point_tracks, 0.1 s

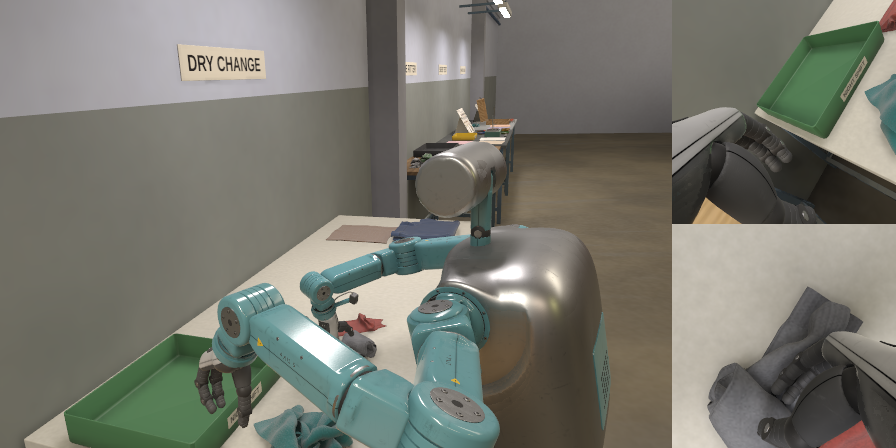R 34 324 1444, 51 32 79, -28 94 -20, 26, tips 15 26 124, 22 67 125, 4 67 125. L -164 286 804, 6 96 26, 73 14 -67, 50, tips 15 -15 125, 21 -79 125, 4 -79 125. Base. Camera 1539, -5 -96 -26
0: (324.4, 333.3, 1.349)
1: (349.6, 331.9, 1.449)
2: (345.1, 348.3, 1.439)
3: (0.015, 0.026, 0.124)
4: (0.022, 0.067, 0.125)
5: (0.004, 0.067, 0.125)
10: (220.0, 337.8, 0.773)
11: (242.8, 417.1, 0.780)
12: (215.7, 400.2, 0.827)
13: (0.015, -0.015, 0.125)
14: (0.021, -0.079, 0.125)
15: (0.004, -0.079, 0.125)
base: (0.000, 0.000, 0.000)

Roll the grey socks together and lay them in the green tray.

0: (320.8, 334.0, 1.336)
1: (346.4, 333.0, 1.435)
2: (341.7, 349.6, 1.426)
10: (219.7, 338.0, 0.772)
11: (242.6, 417.3, 0.780)
12: (215.4, 400.4, 0.826)
15: (0.004, -0.079, 0.126)
